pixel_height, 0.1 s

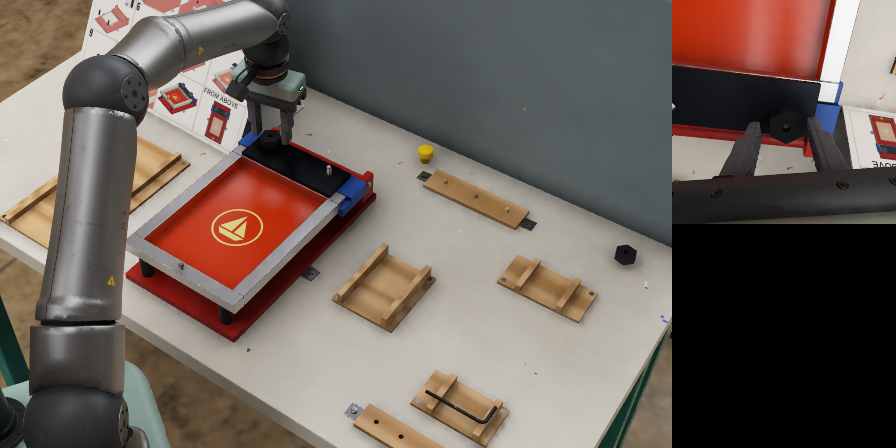R -103 1008 1212, 1 100 1, -92 0 40, 44. Base. Camera 1121, 0 71 70, 100 0 0

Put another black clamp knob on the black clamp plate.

R287122142497492502500 B500500500
